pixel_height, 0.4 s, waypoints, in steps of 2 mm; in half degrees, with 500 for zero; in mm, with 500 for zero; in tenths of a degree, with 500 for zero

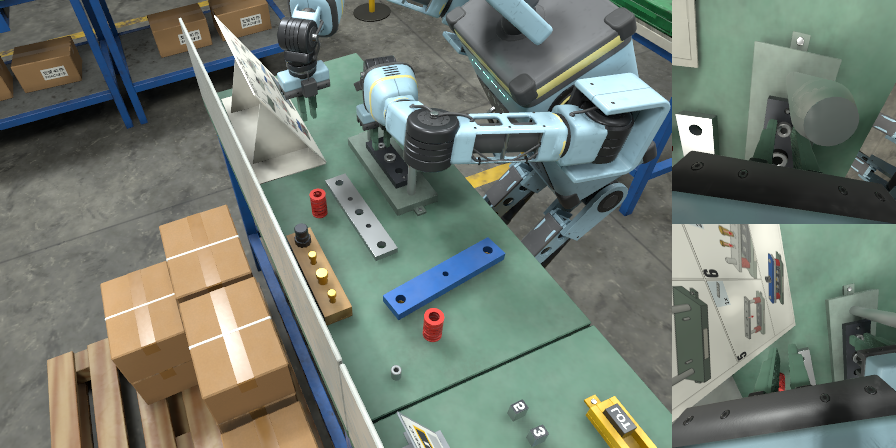R -123 794 1083, 0 100 0, 92 0 40, 13. L 53 905 1090, 0 100 0, 94 0 35, 21. Base. Camera 1811, -5 74 67, 100 7 0

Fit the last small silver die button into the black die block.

R307113508500499500500 L380139458500500500512 B500500500
